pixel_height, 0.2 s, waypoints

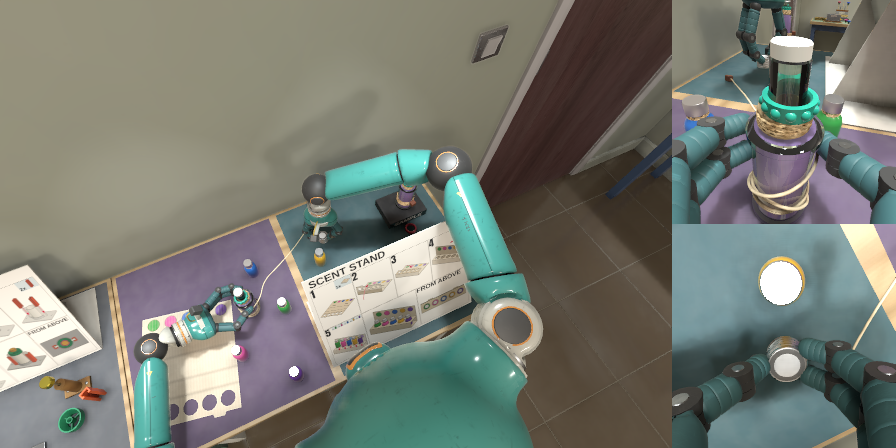R -69 954 494, 0 100 0, -99 0 15, 20, tips 0 -18 144, 12 19 146, -12 19 146. L -276 938 294, 79 25 56, 58 -1 -82, 43, tips 0 29 145, 12 -31 146, -12 -29 147. Base. Camera 1022, -3 87 49, 100 3 0

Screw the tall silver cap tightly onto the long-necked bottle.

R313230086500472500486t500528486i500477490m500477490 L242300084500500500485t500469487i500525492m500526491 B500500500
